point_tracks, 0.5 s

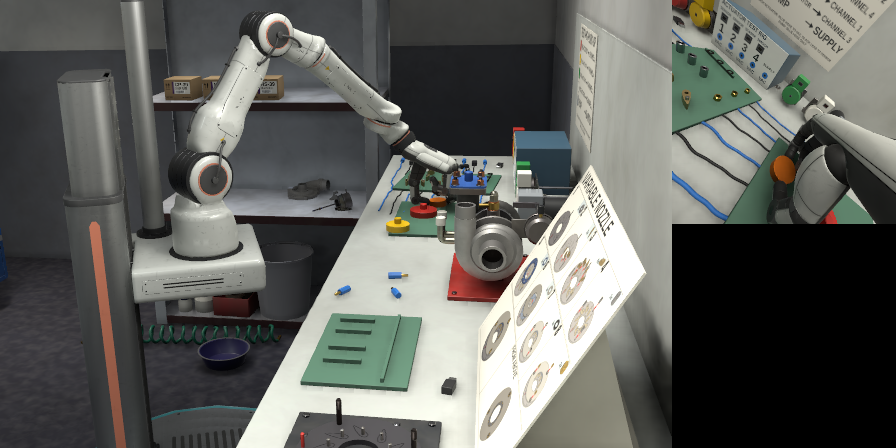R 277 -49 2221, 9 95 29, 99 -6 -9, 23, tips 23 34 155, 24 96 156, 9 62 101, -14 57 90, -30 55 82. Base. Camera 1450, -3 -95 -30
0: (435.2, 161.6, 2.187)
1: (429.5, 205.5, 2.223)
2: (445.6, 204.5, 2.219)
3: (0.023, 0.034, 0.155)
4: (0.024, 0.096, 0.156)
5: (0.009, 0.062, 0.101)
6: (-0.014, 0.057, 0.090)
7: (-0.030, 0.055, 0.082)
base: (0.000, 0.000, 0.000)

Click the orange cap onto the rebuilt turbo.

0: (435.5, 157.4, 2.184)
1: (432.7, 201.3, 2.219)
2: (442.9, 200.6, 2.217)
3: (0.024, 0.044, 0.151)
4: (0.025, 0.087, 0.154)
5: (0.009, 0.062, 0.093)
6: (-0.014, 0.058, 0.082)
7: (-0.030, 0.058, 0.075)
